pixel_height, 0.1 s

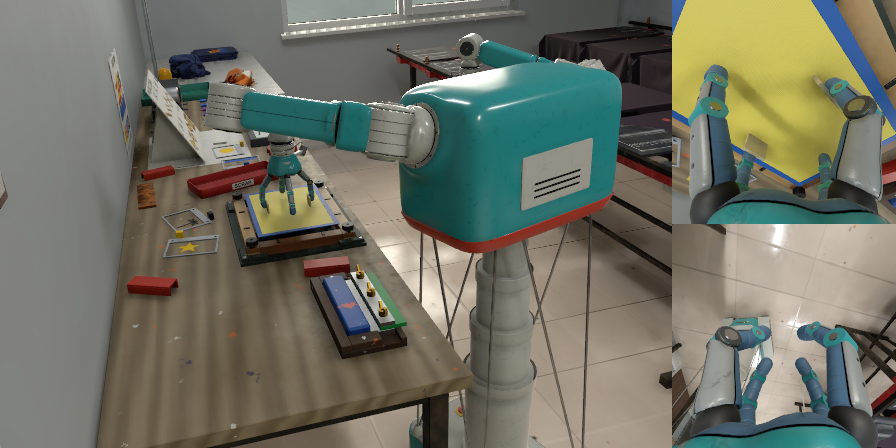R 371 529 1887, 0 100 0, 96 0 -29, 43, tips 0 -28 123, 28 0 123, 0 28 123, -28 0 123. L -163 605 1501, -1 100 0, 97 0 25, 106, tips 0 61 123, 77 0 122, 0 -58 123, -75 0 122. Base. Camera 672, -3 41 91, 100 6 0

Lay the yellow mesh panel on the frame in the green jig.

R468117144500500500499t500501500m500500500r500500500 L287199068500500500485t500480501i500500500m500529499r500500500 B500500500
